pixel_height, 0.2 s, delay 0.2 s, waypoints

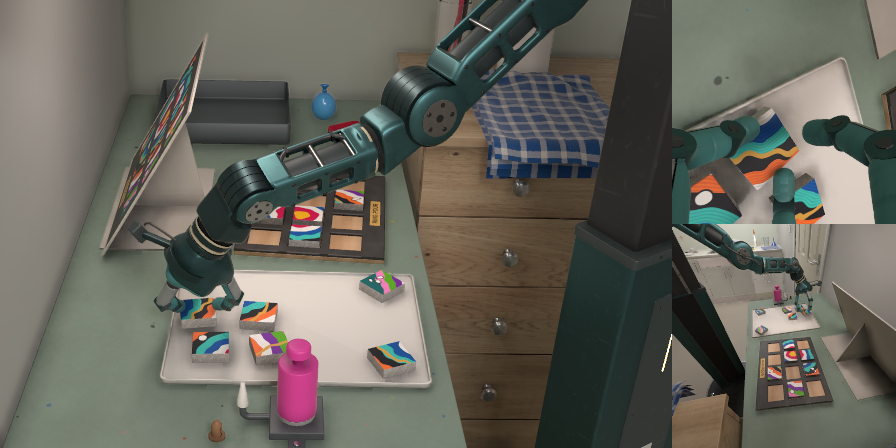R -166 799 1180, -11 84 53, 76 -27 59, 42, tips 0 -30 152, 22 13 150, -28 16 153. Base. Camera 850, 2 50 87, 100 -5 0

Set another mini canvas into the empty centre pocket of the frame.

R215260074496479497486t500506498i500500500m508496498 B500500500
